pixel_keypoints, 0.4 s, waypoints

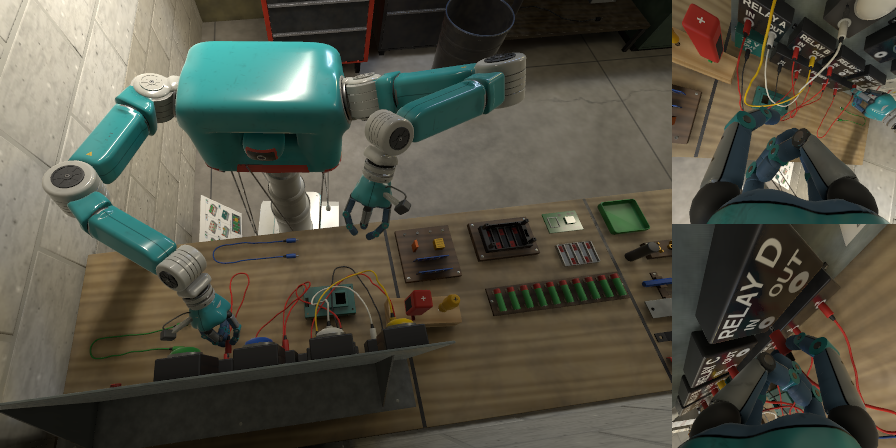R -243 263 775, 27 83 48, 2 -51 86, 0, tips 0 22 80, 12 0 123, 0 -8 98, -10 0 122. L 56 17 726, -19 86 48, -23 44 -87, 0, tips 0 -22 80, 15 0 123, 0 8 98, -15 0 123. Base. Camera 1860, 1 -42 -91

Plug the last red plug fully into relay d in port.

R368620495390683496393672496t500501505i483500490m500490490r513500492 L539433500t500499505i500500500m500509489r500500500 B500500500
